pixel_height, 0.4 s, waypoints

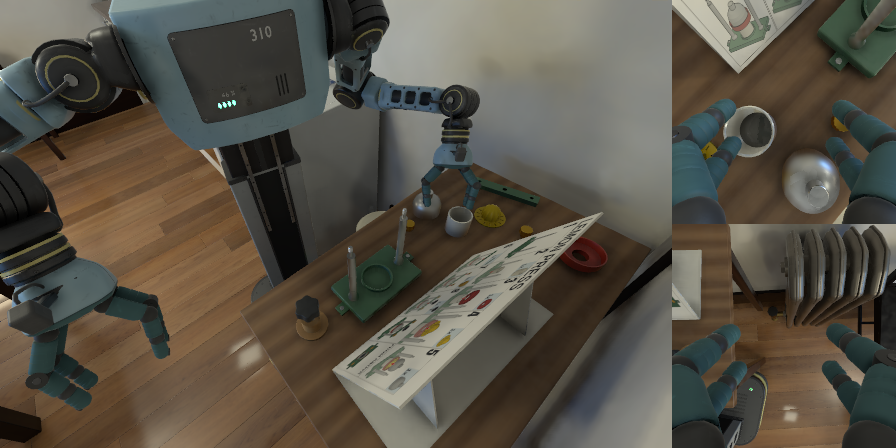R -280 359 128, 29 86 -41, -81 0 -59, 69, tips 19 -43 131, 19 42 131, -19 43 131, -19 -42 131. L 228 521 541, -9 85 -52, -99 0 16, 78, tips 19 47 131, 19 -47 131, -19 -47 131, -19 47 131. Base. Camera 620, -5 73 68, 100 7 0

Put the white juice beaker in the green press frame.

R122362260501500500499t500500500i500501500m500500500r500499500 L456182120500478501501t500500500i500501500m500501500r500501500 B500500500
